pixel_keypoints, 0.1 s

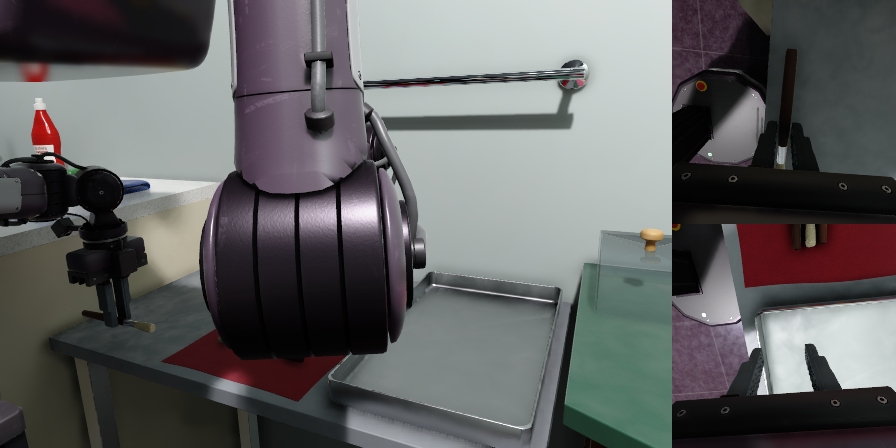R 34 117 640, 4 97 25, 47 -24 85, 46. L -353 149 806, 4 97 24, 45 -24 86, 15. Base. Camera 1104, -4 -97 -25

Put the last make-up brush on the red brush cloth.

R523500500 L290528499308628496293639502 B500500500
